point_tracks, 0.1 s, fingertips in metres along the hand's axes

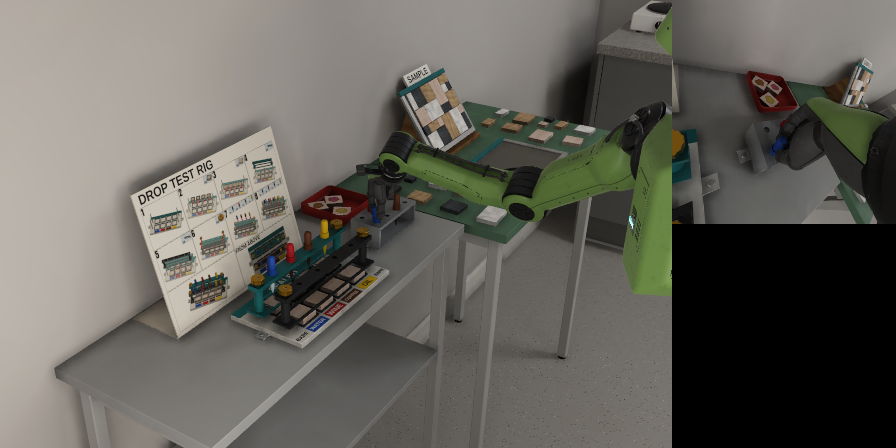R 98 -26 1954, 0 88 47, -18 -46 87, 3, tips 15 37 123, 24 62 125, 6 49 124, -10 40 62. Base. Camera 972, 0 -88 -47
0: (378.8, 164.1, 1.897)
1: (378.7, 213.9, 1.944)
2: (376.4, 209.3, 1.964)
3 thumb: (0.015, 0.037, 0.123)
4 index: (0.024, 0.062, 0.125)
5 middle: (0.006, 0.049, 0.124)
6 ring: (-0.010, 0.040, 0.062)
base: (0.000, 0.000, 0.000)

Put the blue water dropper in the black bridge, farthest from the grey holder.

0: (378.7, 164.2, 1.897)
1: (378.5, 213.6, 1.945)
2: (376.6, 209.6, 1.963)
3 thumb: (0.016, 0.039, 0.122)
4 index: (0.023, 0.059, 0.124)
6 ring: (-0.010, 0.041, 0.060)
